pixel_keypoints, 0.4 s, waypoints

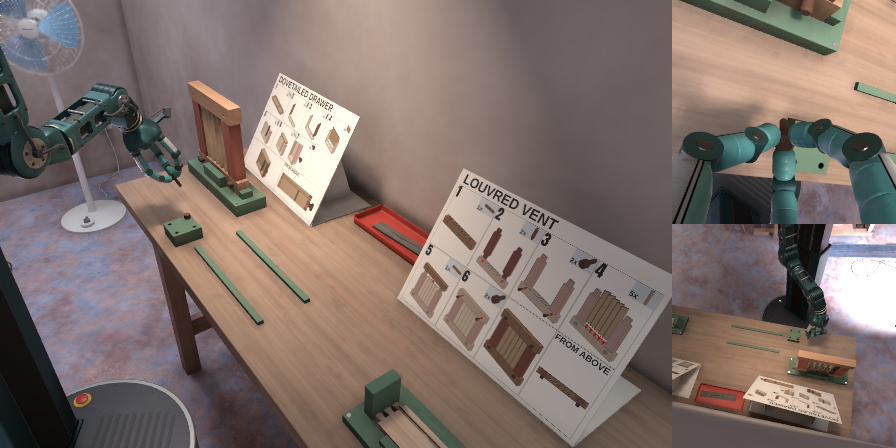R -411 -126 1305, 44 72 53, 36 40 -84, 9, tips 0 -12 152, 11 7 152, -12 7 152. Base. Camera 737, -1 -84 -55

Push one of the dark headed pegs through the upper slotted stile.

R293350525335389526338390521t500521487i474486481m527484479 B500500500
